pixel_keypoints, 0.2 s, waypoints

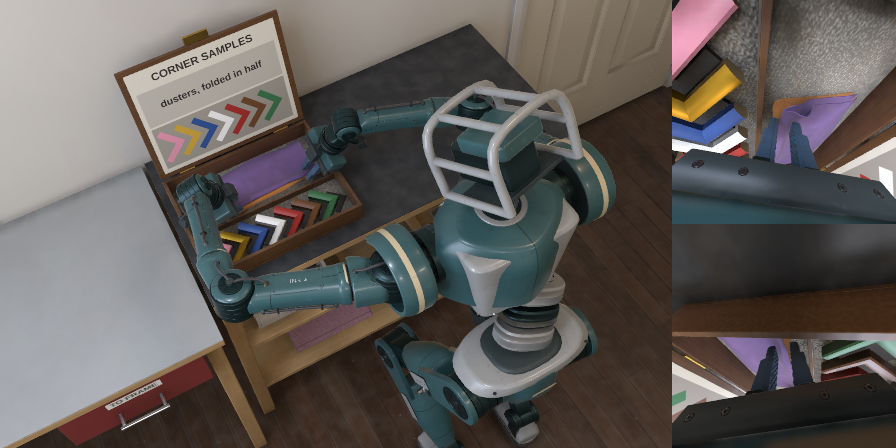R -69 -134 1894, -44 46 77, 45 86 -25, 18. L -247 -49 1851, 31 11 94, -45 -86 25, 18. Base. Camera 1521, -8 -56 -83

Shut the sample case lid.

R494378494 L377455493396457493402476493 B500500500
